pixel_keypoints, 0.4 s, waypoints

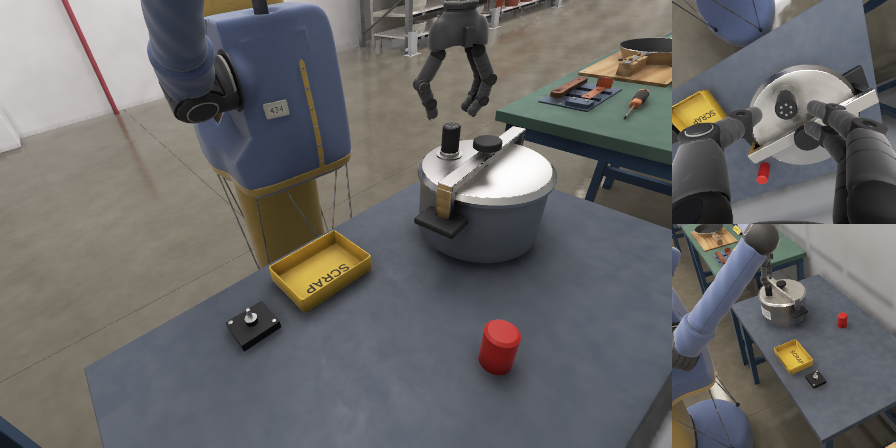R 239 -244 767, 9 80 59, 98 -17 7, 58, tips 0 -41 177, 15 39 178, -15 40 178. Base. Camera 1322, -10 -80 -59

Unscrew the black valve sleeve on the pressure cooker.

R618246517598339521628335510t500507500i500493500m500493500 B500500500
